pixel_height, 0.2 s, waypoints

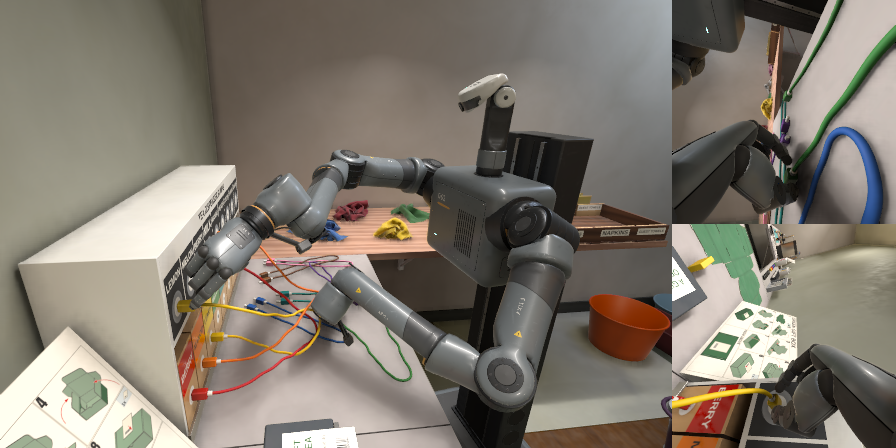R -222 300 504, -68 73 -6, -11 -18 -98, 8, tips 15 29 123, 25 61 125, 6 45 64, -14 42 56. L -12 549 850, -43 71 56, -65 19 -74, 13, tips 16 -26 124, 25 -67 125, 6 -44 75, -13 -40 67. Base. Camera 567, 0 33 94, 100 -1 0

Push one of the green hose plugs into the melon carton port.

R212281280500500500505t501498500i501506499m500500506r500497507 L329309017500500500500t500501500i500500500m500500500r500500500 B500500500
